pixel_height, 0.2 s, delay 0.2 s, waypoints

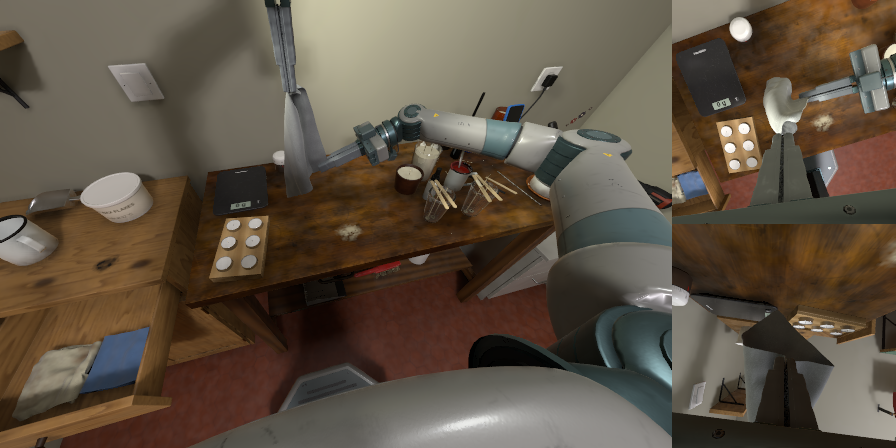R -36 373 514, -91 35 -24, 25 0 -97, 2. L -90 160 481, -1 100 0, 100 1 8, 1. Base. Head -14 50. Camera 675, 0 77 63, 100 0 0

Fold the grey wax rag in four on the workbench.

R328161309503500489499 L286085509501514499499 B500500500 E500500
